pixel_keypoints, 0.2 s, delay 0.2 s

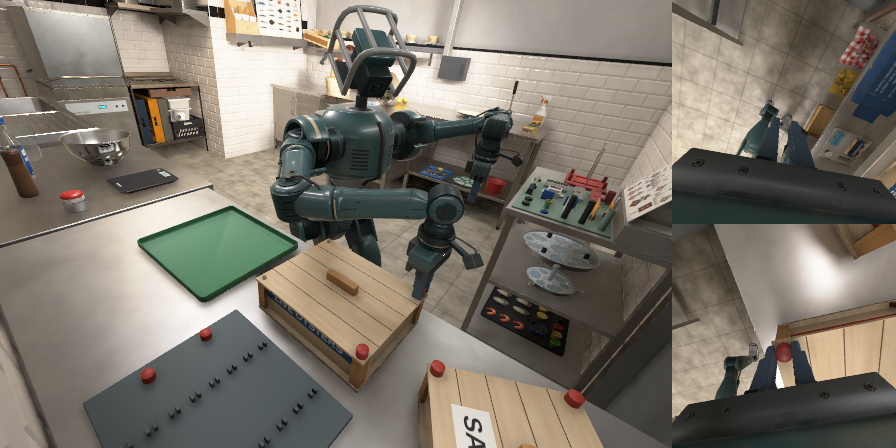R 184 143 654, -7 86 50, -66 34 -67, 21. L 428 -84 949, -8 86 51, -49 41 -77, 14. Base. Camera 543, 8 -86 -51

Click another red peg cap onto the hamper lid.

R596526497589586504578605490 L647404500
